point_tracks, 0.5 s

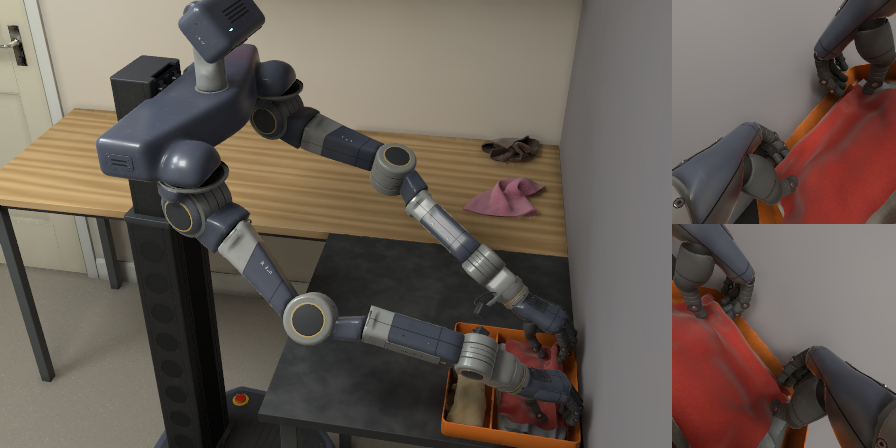R 414 361 1448, 29 82 49, 95 -31 -5, 25, tips 15 27 124, 21 66 125, 4 67 125, -12 67 122, -28 69 109. L 449 272 1586, 29 85 44, -82 -2 57, 25, tips 15 -27 124, 21 -67 125, 4 -67 125, -13 -67 122, -28 -69 109. Base. Camera 1129, -1 -84 -54
0: (542.6, 366.8, 1.389)
1: (541.3, 416.2, 1.449)
2: (564.2, 409.1, 1.447)
3: (0.015, 0.027, 0.124)
4: (0.021, 0.066, 0.125)
5: (0.004, 0.067, 0.125)
6: (-0.012, 0.067, 0.122)
7: (-0.028, 0.069, 0.109)
10: (540.8, 306.9, 1.534)
11: (540.0, 352.1, 1.599)
12: (561.2, 354.6, 1.573)
13: (0.015, -0.027, 0.124)
14: (0.021, -0.067, 0.125)
15: (0.004, -0.067, 0.125)
16: (-0.013, -0.067, 0.122)
17: (-0.028, -0.069, 0.109)
base: (0.000, 0.000, 0.000)

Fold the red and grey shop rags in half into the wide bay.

0: (541.1, 363.2, 1.385)
1: (543.8, 412.9, 1.444)
2: (566.5, 404.8, 1.440)
7: (-0.027, 0.070, 0.109)
10: (539.4, 303.3, 1.531)
11: (542.1, 348.9, 1.594)
12: (563.4, 350.4, 1.567)
16: (-0.012, -0.067, 0.122)
